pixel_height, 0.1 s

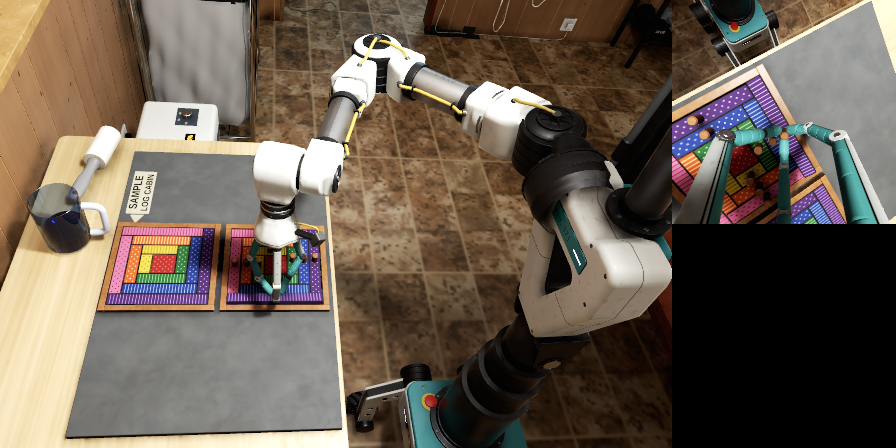R -18 912 571, 3 98 -22, -82 -10 -56, 9, tips 0 -10 200, 10 5 200, -10 6 200. Base. Camera 953, 9 77 64, 99 -11 0

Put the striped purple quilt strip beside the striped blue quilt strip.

R275291039505500500491t500504499i493496498m505497498 B500500500
